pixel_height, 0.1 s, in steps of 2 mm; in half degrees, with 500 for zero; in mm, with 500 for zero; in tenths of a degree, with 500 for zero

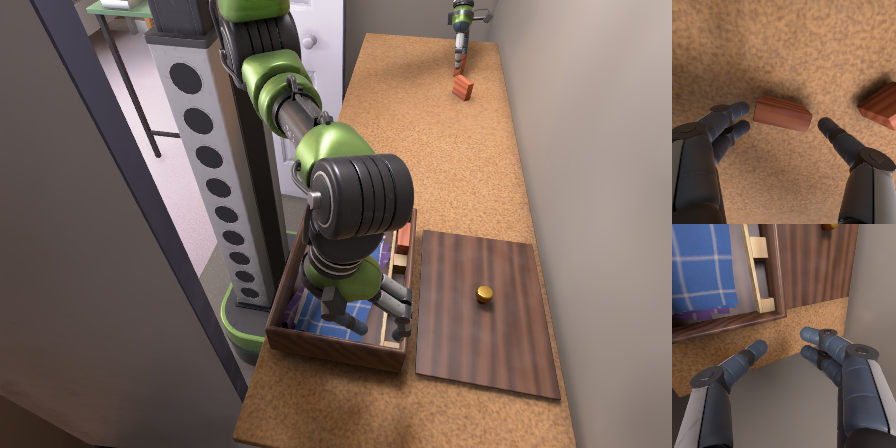R 54 479 254, 43 90 -8, 88 -44 -17, 36, tips 0 -27 146, 12 26 146, -12 26 147. L 392 577 1241, 14 99 -7, -30 -3 -95, 75, tips 0 47 145, 12 -46 147, -12 -45 146. Base. Camera 1451, 0 74 67, 100 0 0

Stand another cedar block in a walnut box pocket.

R377324486500500500501t500500500i500500500m500500500 L459057437500500500483t500490500i500510500m500511500 B500500500
